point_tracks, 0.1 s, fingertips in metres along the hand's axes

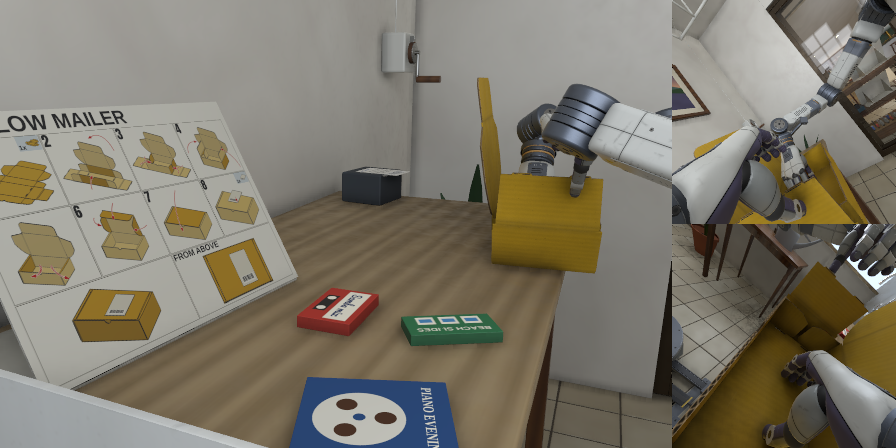R 377 23 1100, -1 97 23, -35 22 -91, 70, tips 15 3 124, 21 87 125, 4 88 125, -12 90 121, -27 89 109. L 365 -88 901, 20 59 79, -22 81 -55, 71, tips 16 -4 125, 21 -90 126, 4 -90 125, -13 -90 121, -28 -92 108. Base. Camera 1079, 0 -97 -24
0: (543.5, 171.2, 1.072)
1: (538.3, 229.7, 1.141)
2: (536.8, 241.0, 1.059)
3 thumb: (0.015, 0.003, 0.124)
4 index: (0.021, 0.087, 0.125)
5 middle: (0.004, 0.088, 0.125)
6 ring: (-0.012, 0.090, 0.121)
7 little: (-0.027, 0.089, 0.109)
10: (585.0, 107.0, 0.806)
11: (574.3, 188.5, 0.876)
12: (574.2, 143.4, 0.926)
13 thumb: (0.016, -0.004, 0.125)
14 index: (0.021, -0.090, 0.126)
15 middle: (0.004, -0.090, 0.125)
16 ring: (-0.013, -0.090, 0.121)
17 little: (-0.028, -0.092, 0.108)
base: (0.000, 0.000, 0.000)

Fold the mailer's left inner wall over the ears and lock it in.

0: (542.8, 177.2, 1.075)
1: (538.2, 235.1, 1.144)
2: (536.7, 246.9, 1.063)
3 thumb: (0.015, 0.006, 0.124)
4 index: (0.021, 0.089, 0.125)
5 middle: (0.004, 0.089, 0.125)
7 little: (-0.028, 0.091, 0.108)
10: (580.9, 88.0, 0.839)
11: (571.0, 169.8, 0.903)
12: (570.1, 130.6, 0.956)
13 thumb: (0.015, -0.006, 0.125)
15 middle: (0.004, -0.089, 0.126)
17 little: (-0.028, -0.092, 0.109)
